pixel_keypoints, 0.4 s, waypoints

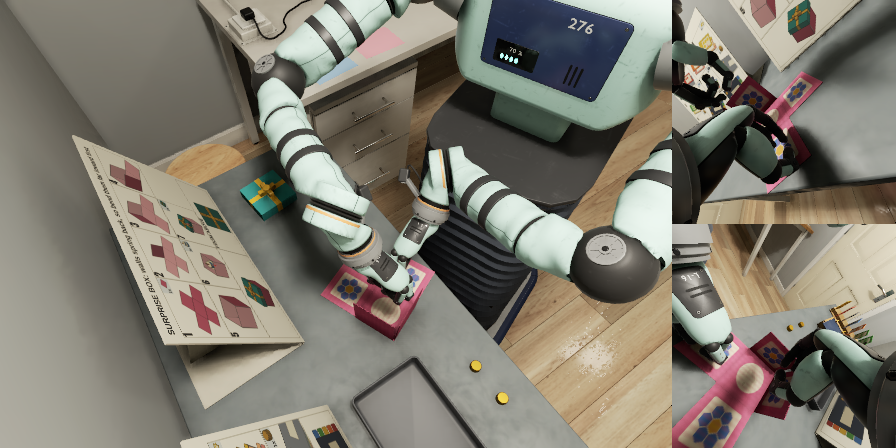R 81 110 693, -3 51 86, 83 50 -26, 0, tips 15 30 90, 15 49 91, 5 36 62. L 126 77 807, 2 60 80, 56 -67 49, 2, tips 15 -28 91, 15 -50 91, 5 -36 60. Base. Camera 731, -6 -55 -83

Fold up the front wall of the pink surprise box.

R505529614505576593516586588t500500500i500499500m500500500 L571499503570541511560564501t499513501i498487500m500500503 B500500500
